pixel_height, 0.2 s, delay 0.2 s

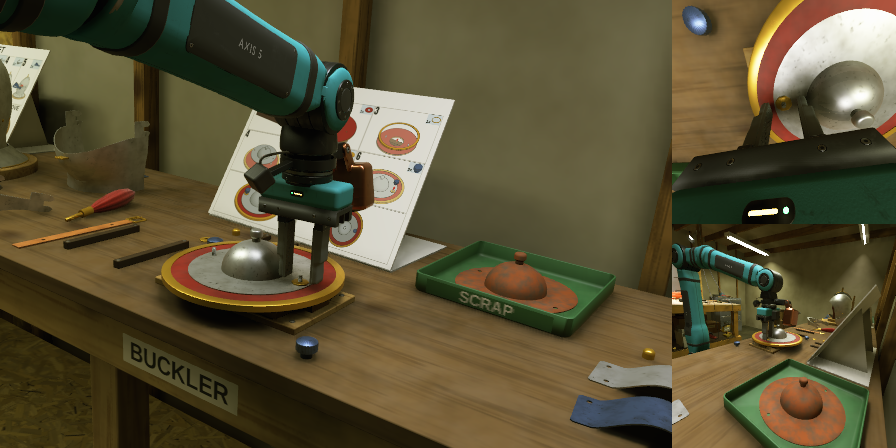R -24 289 769, 0 100 0, -90 0 44, 35. Camera 342, 2 28 96, 100 -7 0

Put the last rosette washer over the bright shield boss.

R290213110500480500500
